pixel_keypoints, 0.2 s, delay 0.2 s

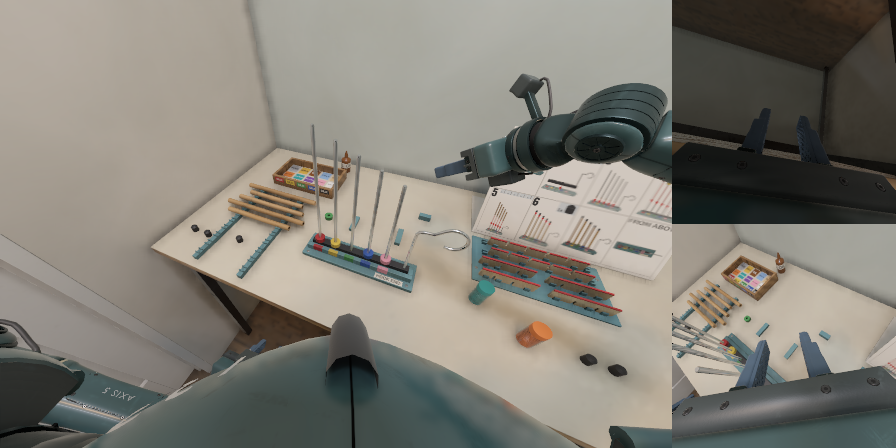R 225 -108 436, -32 -2 95, 90 -31 30, 40. L -155 293 524, 25 -3 97, -94 -24 24, 35. Base. Head 3 46. Camera 1288, 0 -70 -72

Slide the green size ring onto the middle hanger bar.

R681389499602422500625411500 L398741499 B518444584 E501500
